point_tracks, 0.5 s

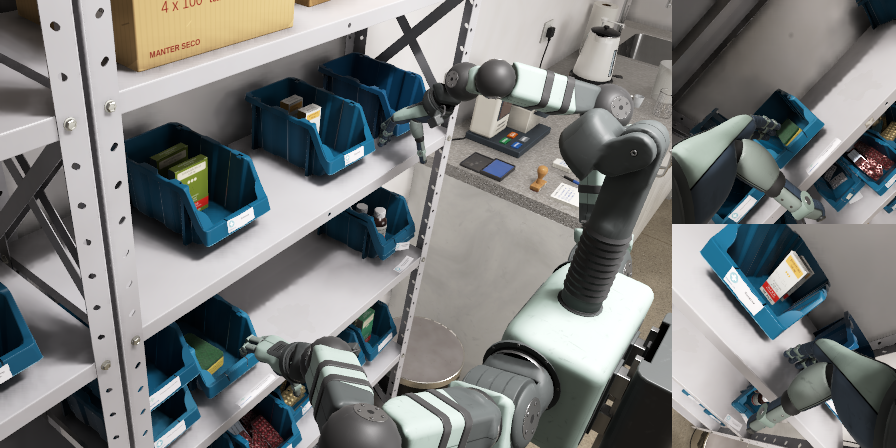R 134 -150 1347, -9 82 57, -79 -41 46, 81, tips 13 -10 103, 18 89 104, 3 90 105, -11 90 102. L -110 259 1182, -17 64 75, 70 62 -36, 81, tips 13 19 99, 17 -97 100, 3 -98 101, -10 -98 98. Camera 1012, 9 -82 -57
0: (410.4, 94.3, 1.279)
1: (422.4, 158.2, 1.324)
2: (380.9, 140.6, 1.370)
3: (0.013, -0.010, 0.103)
4: (0.018, 0.089, 0.104)
5: (0.003, 0.090, 0.105)
6: (-0.011, 0.090, 0.102)
10: (281.0, 334.2, 1.092)
11: (292.5, 388.7, 1.164)
12: (254.9, 349.3, 1.200)
13: (0.013, 0.019, 0.099)
14: (0.017, -0.097, 0.100)
15: (0.003, -0.098, 0.101)
16: (-0.010, -0.098, 0.098)

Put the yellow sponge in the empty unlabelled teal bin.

done
